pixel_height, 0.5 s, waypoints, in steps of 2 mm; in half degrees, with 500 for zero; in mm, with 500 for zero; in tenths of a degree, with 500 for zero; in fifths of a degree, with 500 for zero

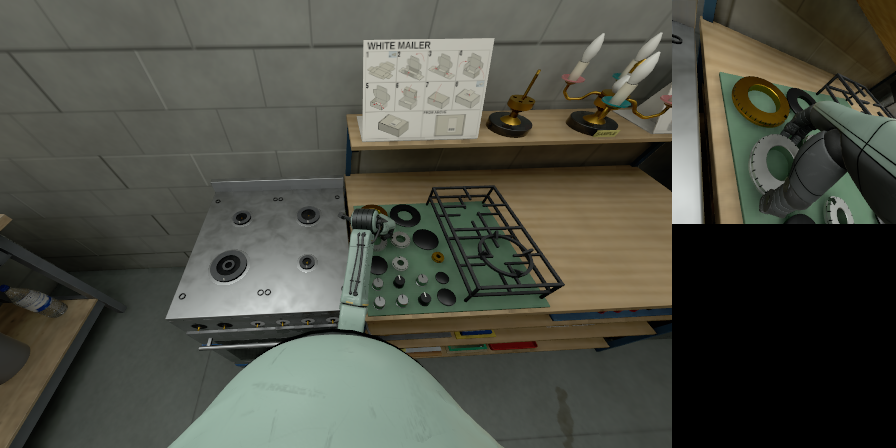R 153 751 550, 0 100 -1, 67 0 74, 89, tips 19 1 149, 31 109 150, 8 110 150, -13 49 78. Base. Head -1 50. Camera 1641, 0 77 64, 100 0 0

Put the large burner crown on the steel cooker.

R375233462500500500485t502536498i498480500m500483499r500501493 B500500499
